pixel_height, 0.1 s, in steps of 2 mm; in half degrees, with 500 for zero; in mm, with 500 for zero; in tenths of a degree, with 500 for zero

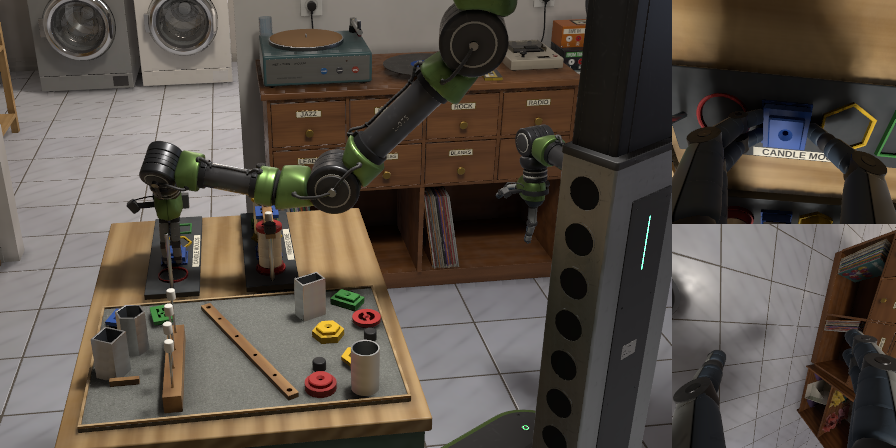R 464 987 2071, -20 86 47, -34 -51 79, 126, tips 0 -75 146, 12 74 147, -12 74 147. L -359 862 1644, 0 100 -3, -12 3 99, 42, tips 0 32 145, 12 -28 147, -12 -28 147. Base. Camera 1717, -1 44 90, 100 1 0

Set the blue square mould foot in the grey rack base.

R515214365i500500500m500500500 L173251427500500500486t500496499i500504499m500504499
